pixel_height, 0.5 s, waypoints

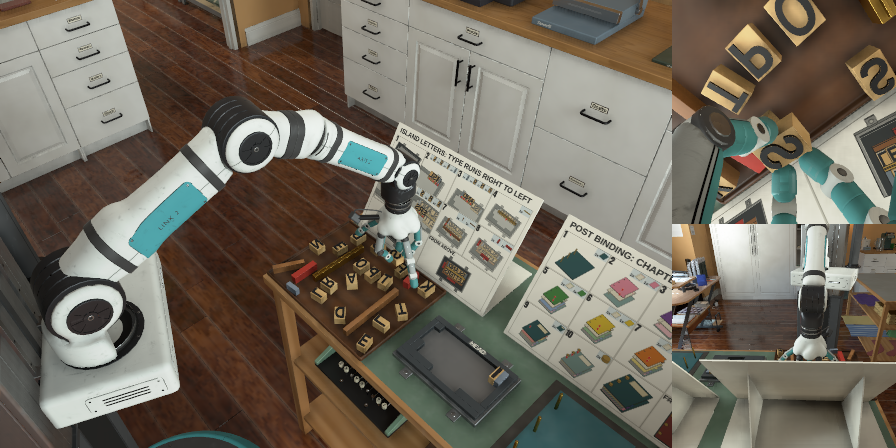R 97 987 947, 0 100 0, 83 0 56, 23, tips 0 -21 147, 106 -34 135, 11 15 147, -11 15 147, -105 -34 135. Base. Camera 1057, -3 68 73, 100 5 0

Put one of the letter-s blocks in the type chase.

R432289081500575500485t500503499i500500500m500497499r501499500l500500500 B500500500
